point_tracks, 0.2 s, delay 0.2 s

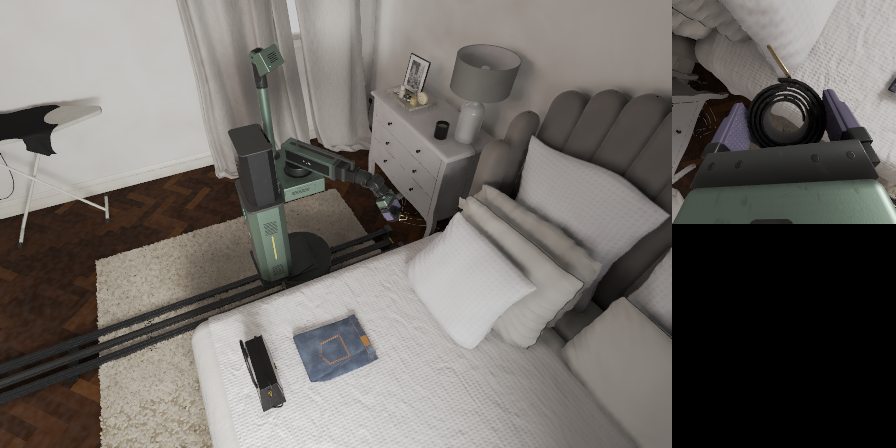R 286 -62 1894, 52 75 42, -45 65 -61, 85. Base. Camera 1756, 0 -69 -73
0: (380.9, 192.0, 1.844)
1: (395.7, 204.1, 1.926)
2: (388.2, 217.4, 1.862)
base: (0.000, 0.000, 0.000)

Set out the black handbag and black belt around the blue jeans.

0: (371.4, 206.2, 1.776)
1: (387.3, 221.1, 1.844)
2: (376.6, 232.7, 1.793)
